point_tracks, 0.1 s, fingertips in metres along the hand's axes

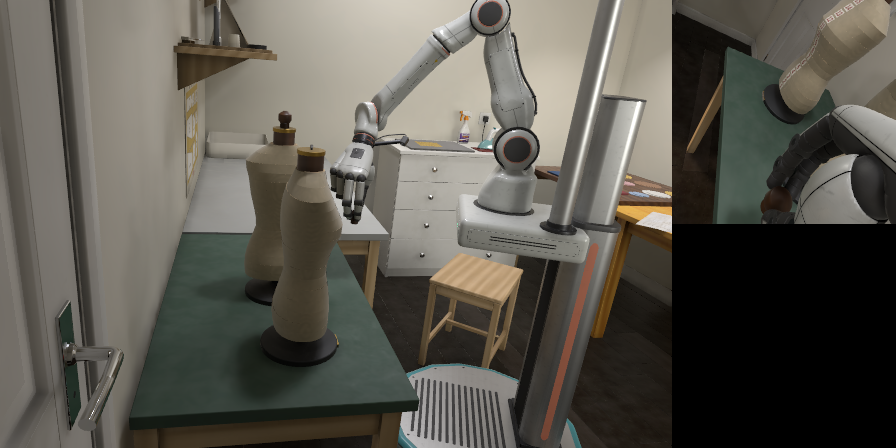R 56 -34 1417, -9 95 31, -32 27 -91, 21, tips 22 45 176, 34 86 177, 9 87 178, -14 60 80, -31 60 72. Base. Camera 608, 8 -94 -32
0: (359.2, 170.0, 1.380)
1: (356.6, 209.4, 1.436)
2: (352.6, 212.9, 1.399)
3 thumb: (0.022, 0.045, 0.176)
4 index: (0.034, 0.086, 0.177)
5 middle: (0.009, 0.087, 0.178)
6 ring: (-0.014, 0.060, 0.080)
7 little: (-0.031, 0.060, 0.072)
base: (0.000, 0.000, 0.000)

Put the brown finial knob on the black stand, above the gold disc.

0: (372.2, 159.2, 1.354)
1: (368.4, 200.3, 1.403)
2: (367.2, 202.6, 1.379)
3 thumb: (0.026, 0.082, 0.161)
4 index: (0.031, 0.068, 0.171)
5 middle: (0.008, 0.067, 0.169)
6 ring: (-0.014, 0.061, 0.080)
7 little: (-0.030, 0.059, 0.072)
